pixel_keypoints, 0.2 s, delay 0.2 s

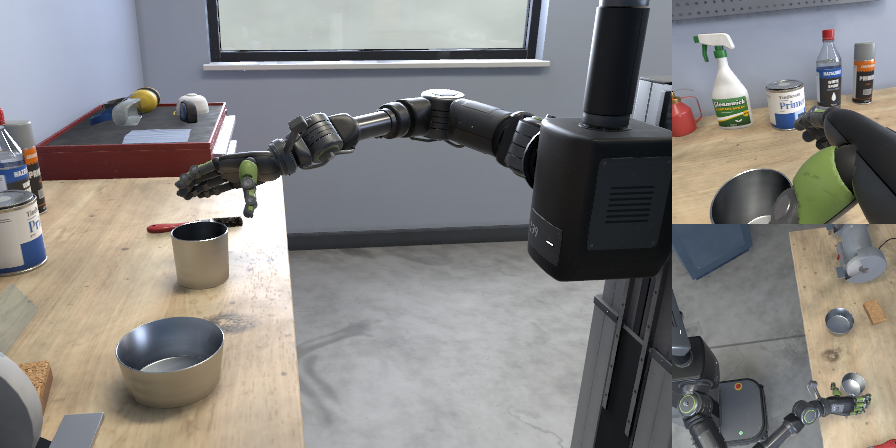R -203 -37 986, -40 82 -41, -90 -28 32, 83, tips 16 -18 107, 25 115 100, 7 117 105, -12 117 100, -33 111 80. Camera 435, 0 -94 -35

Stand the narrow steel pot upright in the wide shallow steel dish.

R407394493t500499499i500500499m500500500r500500501l500500500
